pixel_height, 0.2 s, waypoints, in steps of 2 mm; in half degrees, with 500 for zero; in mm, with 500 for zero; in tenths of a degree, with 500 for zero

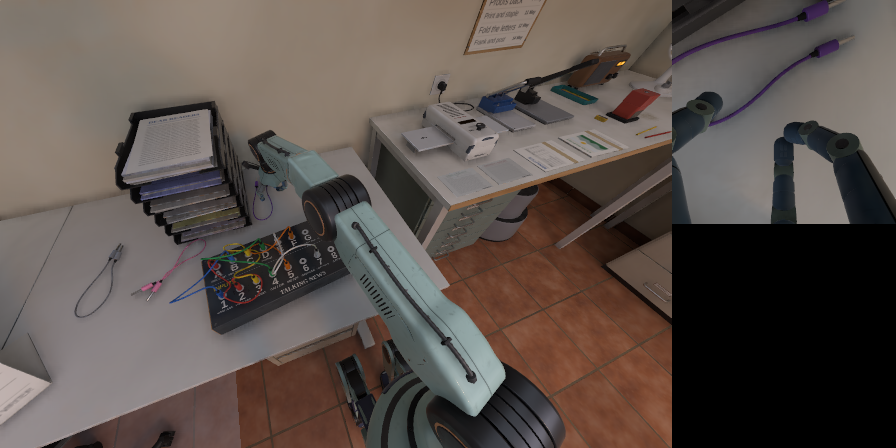R -234 595 648, -14 93 35, 68 -16 72, 39, tips 0 -65 146, 7 4 147, -8 4 147. Base. Camera 1394, 0 79 62, 100 0 0

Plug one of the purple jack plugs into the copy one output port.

R275191390500500500499t500500500i500500500m500500500 B500500500
